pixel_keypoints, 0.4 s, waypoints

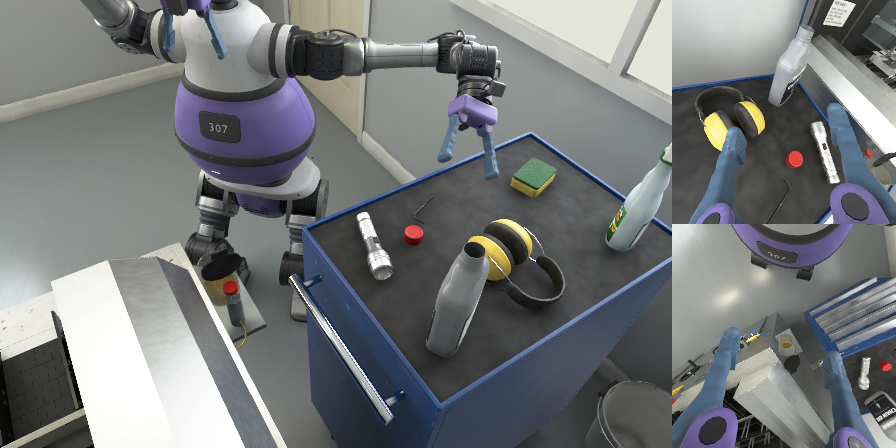R -284 -356 1015, -1 69 72, 97 18 -16, 100. L 245 -110 925, -13 96 -24, -86 -23 -46, 100. Camera 1746, 1 -69 -72

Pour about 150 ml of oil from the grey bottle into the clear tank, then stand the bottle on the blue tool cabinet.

R347148499 L631358462598440470660457437
